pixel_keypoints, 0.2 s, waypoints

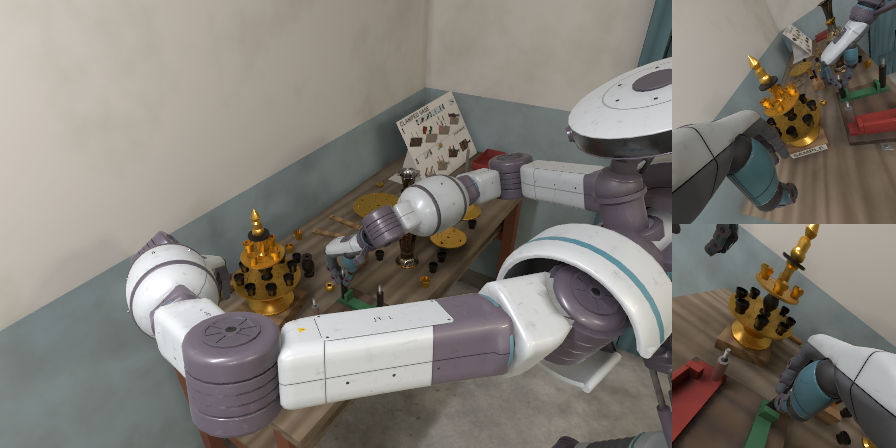R 18 151 1332, 3 79 61, -78 -36 51, 4, tips 21 46 153, 30 66 154, 5 74 154. L -288 188 1159, 7 83 55, -20 56 -81, 43, tips 21 -26 153, 30 -89 155, 5 -90 155. Base. Camera 983, -7 -83 -56

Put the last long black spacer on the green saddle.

R504530500508581502503578499t500499500i500499500m500499500 L370556500375629497387600503t500500500i500500500m500500500 B500500500
